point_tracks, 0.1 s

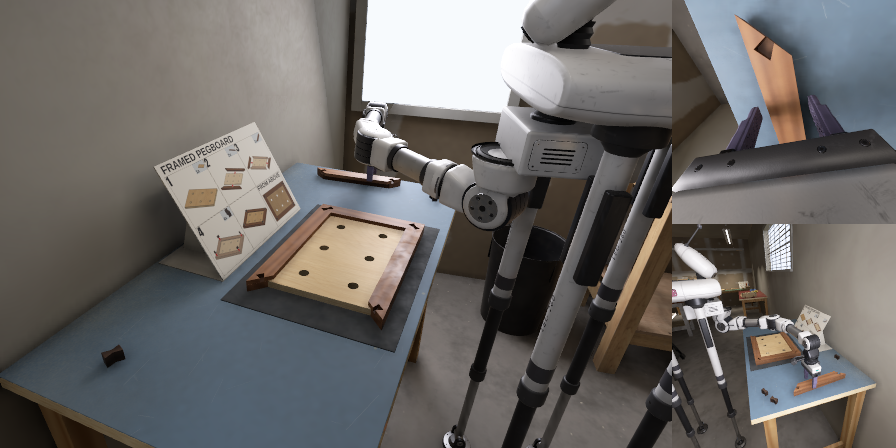R 130 -181 1532, -4 88 48, -27 45 -85, 65. Base. Camera 1407, 3 -88 -48
0: (373.4, 141.0, 1.474)
1: (373.1, 169.1, 1.568)
2: (368.4, 177.3, 1.495)
base: (0.000, 0.000, 0.000)

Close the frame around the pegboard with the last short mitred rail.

0: (373.4, 143.4, 1.479)
1: (373.1, 171.3, 1.573)
2: (368.5, 179.6, 1.500)
